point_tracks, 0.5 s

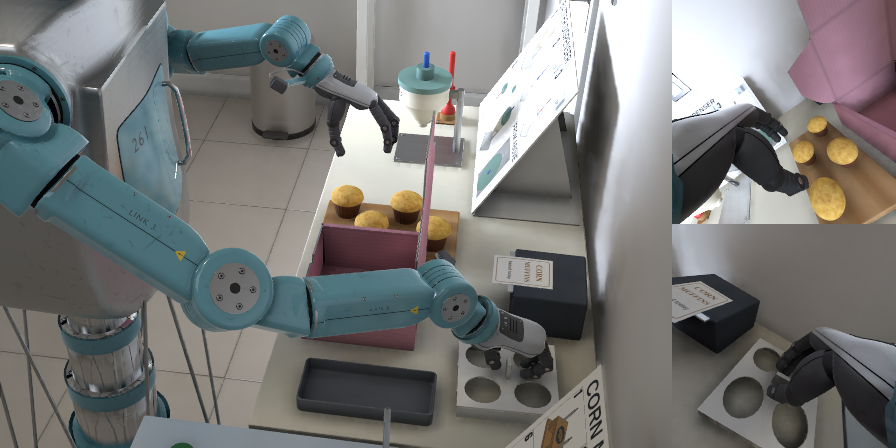R 248 198 1309, 5 59 80, 99 8 -11, 26, tips 15 26 125, 21 67 125, 4 67 125. L 47 -132 1581, 18 90 40, -97 8 25, 67, tips 15 -6 124, 21 -89 126, 4 -88 125. Base. Camera 1785, 0 -81 -58
0: (519.9, 319.8, 1.212)
1: (493.9, 361.4, 1.311)
2: (526.5, 364.4, 1.306)
3: (0.015, 0.026, 0.125)
4: (0.021, 0.067, 0.125)
5: (0.004, 0.067, 0.125)
10: (350.8, 78.3, 1.533)
11: (338.0, 148.3, 1.592)
12: (387.7, 143.2, 1.570)
13: (0.015, -0.006, 0.124)
14: (0.021, -0.089, 0.126)
15: (0.004, -0.088, 0.125)
base: (0.000, 0.000, 0.000)

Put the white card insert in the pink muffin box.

0: (520.0, 319.8, 1.212)
1: (499.1, 361.9, 1.310)
2: (521.4, 364.0, 1.307)
3: (0.015, 0.035, 0.125)
4: (0.021, 0.060, 0.125)
5: (0.004, 0.059, 0.125)
10: (350.8, 78.3, 1.534)
11: (338.0, 148.3, 1.592)
12: (387.7, 143.2, 1.570)
13: (0.015, -0.005, 0.124)
